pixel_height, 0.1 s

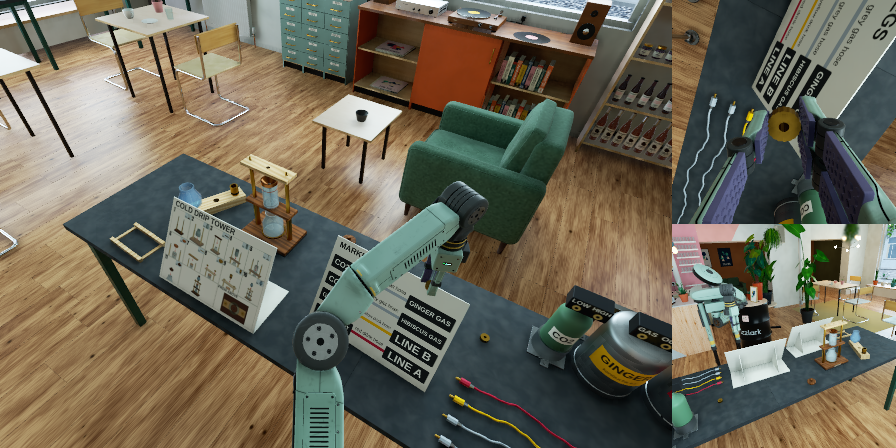R 262 694 531, -1 100 0, 12 0 99, 25. Base. Camera 1073, 3 69 72, 100 -5 0

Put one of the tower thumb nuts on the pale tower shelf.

R430282378500500500475 B520517512
